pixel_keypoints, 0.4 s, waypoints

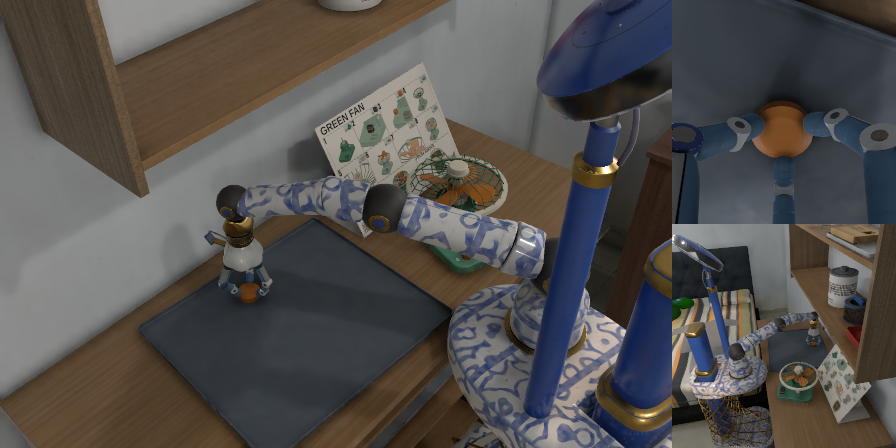R -200 146 1632, 4 76 65, 87 -35 35, 38, tips 0 -26 144, 23 13 144, -24 14 145. Base. Camera 1190, -4 -76 -65

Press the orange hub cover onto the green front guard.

R406538502406599504420590499t500533480i460478467m540477468 B500500500
